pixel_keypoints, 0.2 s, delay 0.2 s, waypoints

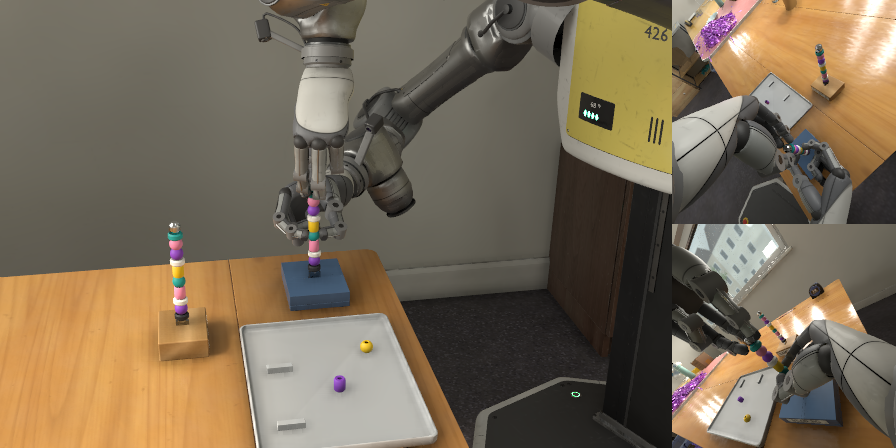R -30 19 1233, 12 65 -75, -99 6 -11, 3, tips 17 36 122, 19 63 124, 7 49 67, -11 46 60. L -29 -57 1203, 1 77 64, 5 -64 76, 16, tips 16 -35 134, 26 -66 136, 6 -68 135, -11 -45 61. Base. Camera 617, 0 -91 -42

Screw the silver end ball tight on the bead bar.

R469436500485519500470520500t497507498i501494497m500499501r500499501 L495312510466422497488444504t500500500i500501500m500501501r500502509 B500500500
